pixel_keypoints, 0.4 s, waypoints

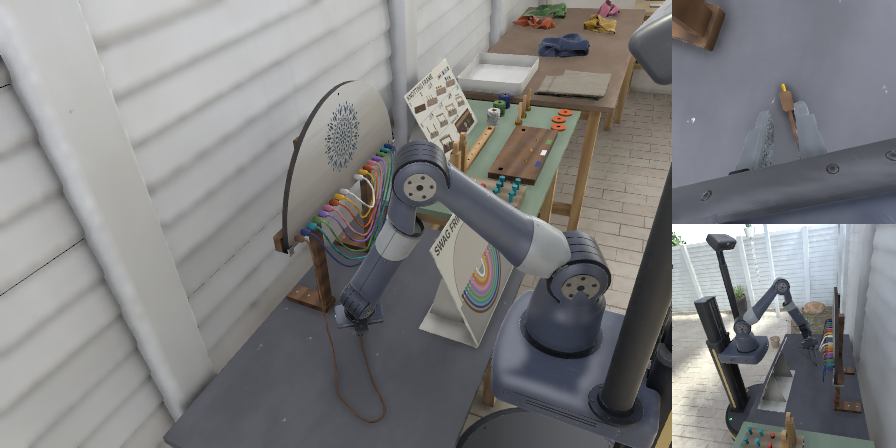R 59 257 1330, 3 42 91, 99 -14 3, 23. Base. Camera 1040, -10 -81 -57

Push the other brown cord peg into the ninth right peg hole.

R523642532515660530531657529 B500500500
